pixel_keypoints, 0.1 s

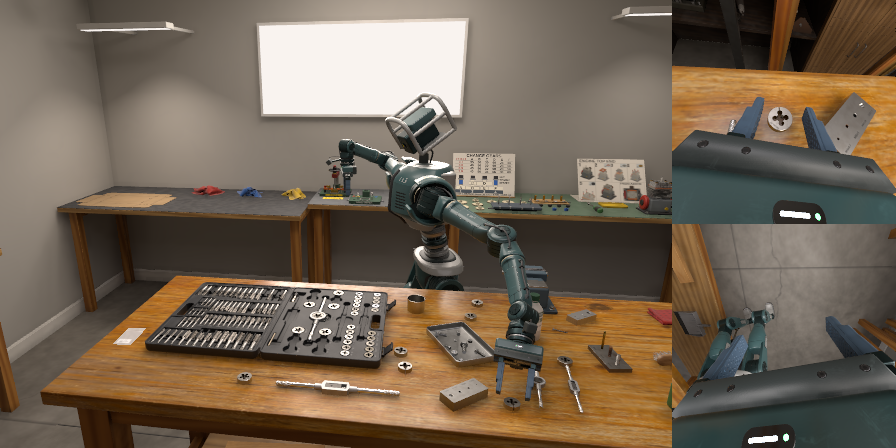R 52 -162 2299, 1 96 28, -7 -28 96, 110. L 420 397 1145, -33 76 -56, -92 -12 38, 54. Base. Camera 756, -1 -96 -29

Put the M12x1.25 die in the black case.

R510411500 L680685503658748503690760504 B500500500
